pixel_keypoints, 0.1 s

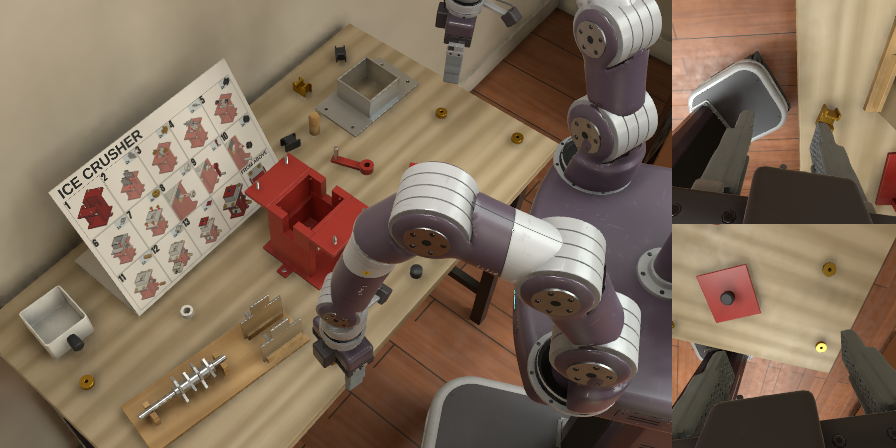R 228 -317 1539, 0 57 82, 24 -80 55, 94. L 11 232 1311, 1 57 82, -59 -66 46, 50. Base. Camera 1364, 0 -56 -83

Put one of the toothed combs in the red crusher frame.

R626177500613282500623221500 L506660500 B544462512
